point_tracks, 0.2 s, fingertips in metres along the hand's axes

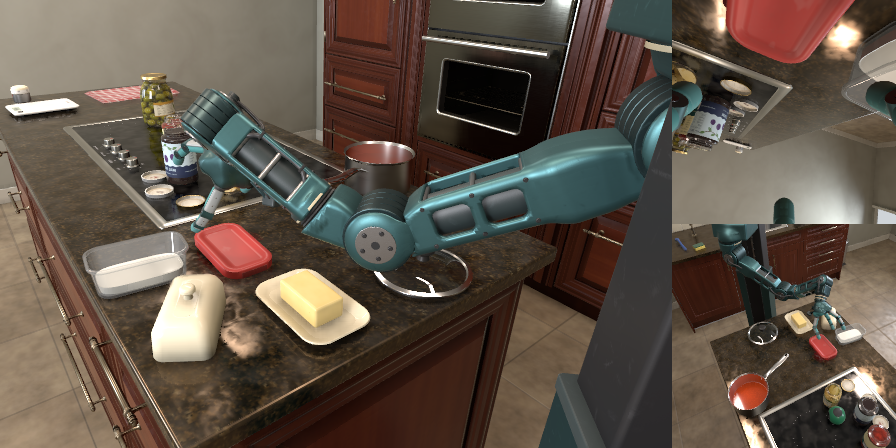R -225 -60 855, -52 37 77, -79 12 -60, 129, tips 0 -73 153, 63 36 153, -63 36 153. Camera 478, 2 -89 -46
0: (231.8, 157.1, 0.762)
1: (245.6, 185.8, 0.899)
2: (165.5, 192.8, 0.810)
3 thumb: (0.000, -0.073, 0.153)
4 index: (0.063, 0.036, 0.153)
5 middle: (-0.063, 0.036, 0.153)

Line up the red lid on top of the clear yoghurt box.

0: (236.5, 160.5, 0.768)
1: (252.8, 191.2, 0.904)
2: (170.9, 187.1, 0.825)
4 index: (0.063, 0.037, 0.153)
